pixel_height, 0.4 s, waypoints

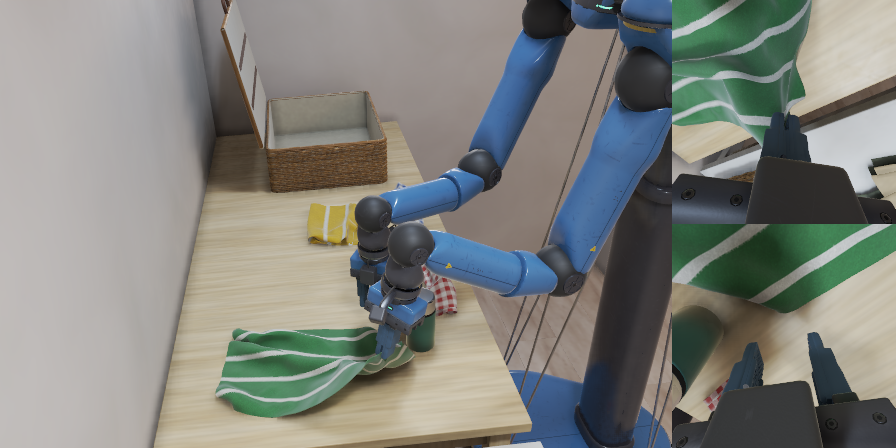R 37 856 1080, 0 100 0, -91 0 42, 46. L 43 778 847, -20 98 -2, 75 15 -64, 3. Base. Camera 926, -3 52 86, 100 6 0

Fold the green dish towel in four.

R374301072500520500496 L385347148500500500497 B500500500
